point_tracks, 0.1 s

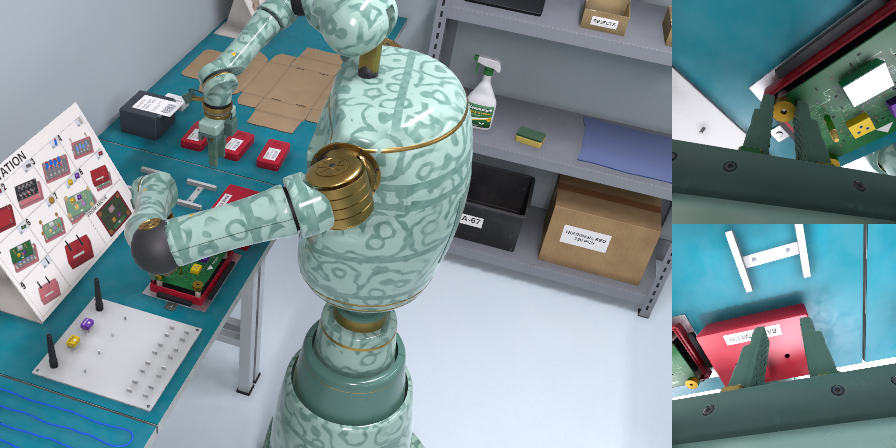R -287 -163 1958, -10 78 62, 30 -57 77, 32. L -379 102 1739, -9 79 61, 91 -18 37, 20. Base. Camera 1226, 10 -79 -61
0: (216.5, 112.6, 1.884)
1: (211.5, 161.0, 1.938)
2: (220.5, 150.2, 1.978)
10: (155.8, 226.9, 1.666)
11: (167.5, 268.9, 1.746)
12: (148.8, 272.6, 1.732)
base: (0.000, 0.000, 0.000)

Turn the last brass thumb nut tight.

0: (216.4, 112.7, 1.884)
1: (211.4, 161.1, 1.938)
2: (220.4, 150.2, 1.978)
10: (155.4, 227.5, 1.665)
11: (169.4, 268.7, 1.748)
12: (145.6, 273.3, 1.729)
